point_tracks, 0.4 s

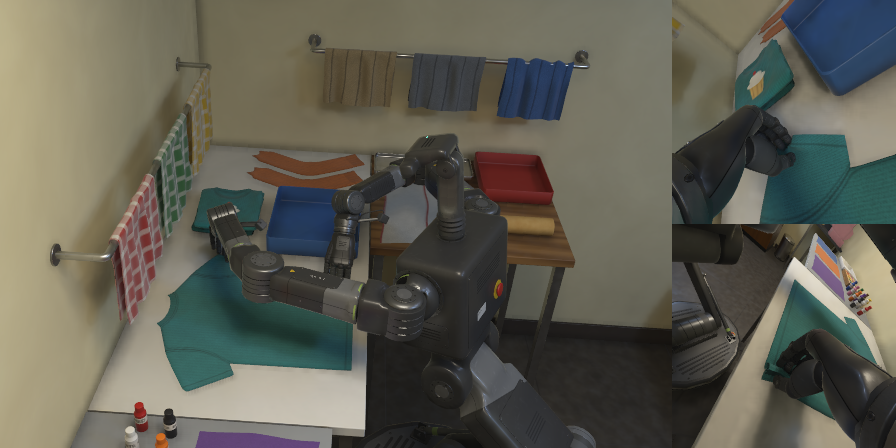R 24 161 1993, -5 84 55, -14 54 -83, 12, tips 15 33 125, 21 60 125, 4 61 125, -12 61 122, -28 64 110. L -311 88 2076, -12 83 55, 6 56 -83, 13, tips 15 -31 125, 21 -60 125, 4 -58 126, -12 -61 122, -28 -63 110. Base. Camera 1246, 4 -83 -55
0: (346.0, 245.8, 1.928)
1: (344.4, 277.8, 2.007)
2: (342.8, 284.8, 1.980)
3: (0.015, 0.033, 0.125)
4: (0.021, 0.060, 0.125)
5: (0.004, 0.061, 0.125)
6: (-0.012, 0.061, 0.122)
7: (-0.028, 0.064, 0.110)
10: (228.8, 219.0, 2.010)
11: (226.8, 257.0, 2.063)
12: (227.5, 250.1, 2.090)
13: (0.015, -0.031, 0.125)
14: (0.021, -0.060, 0.125)
15: (0.004, -0.058, 0.126)
16: (-0.012, -0.061, 0.122)
17: (-0.028, -0.063, 0.110)
base: (0.000, 0.000, 0.000)

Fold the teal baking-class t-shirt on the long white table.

0: (345.9, 246.6, 1.930)
1: (344.2, 279.7, 2.004)
2: (343.2, 284.1, 1.988)
3: (0.015, 0.041, 0.125)
4: (0.021, 0.053, 0.126)
5: (0.004, 0.053, 0.125)
6: (-0.012, 0.053, 0.122)
7: (-0.028, 0.054, 0.110)
10: (228.9, 219.6, 2.012)
11: (227.0, 256.3, 2.069)
12: (227.4, 252.2, 2.086)
13: (0.015, -0.039, 0.125)
14: (0.021, -0.052, 0.125)
15: (0.004, -0.049, 0.126)
16: (-0.012, -0.053, 0.122)
17: (-0.028, -0.054, 0.110)
